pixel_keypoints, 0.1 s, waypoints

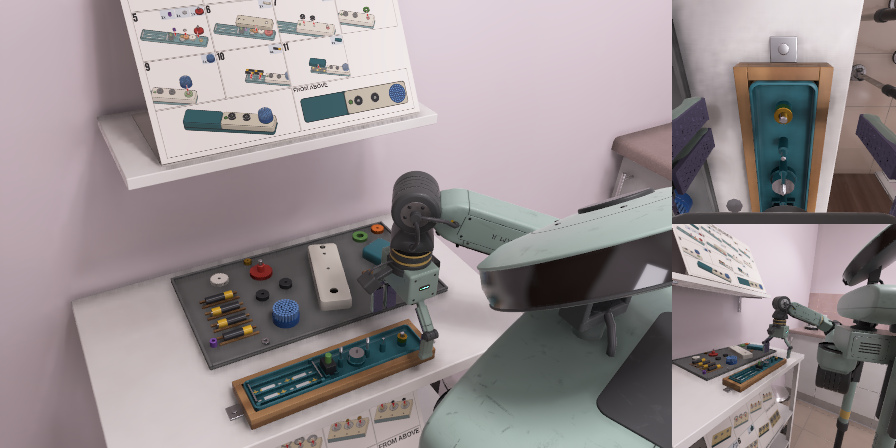R 109 173 1019, -1 83 56, 46 50 -74, 115. Base. Camera 1611, 1 -83 -55

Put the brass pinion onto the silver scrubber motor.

R571563496545615496590691495 B500500500
